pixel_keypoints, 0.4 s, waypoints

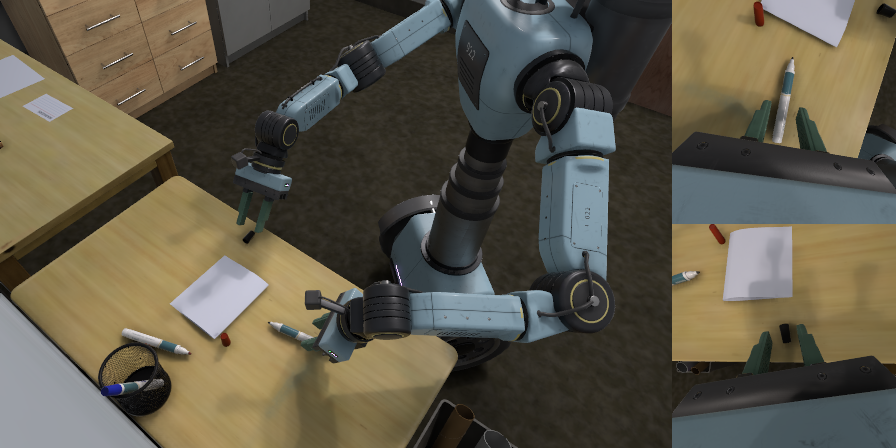R -186 -2 995, -30 93 19, -90 -35 28, 36. L -39 199 825, -54 34 77, 41 -69 60, 36. Camera 802, 2 -65 -76

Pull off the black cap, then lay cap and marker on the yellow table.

R433374469434465466403447473 L532623423500616443480675420
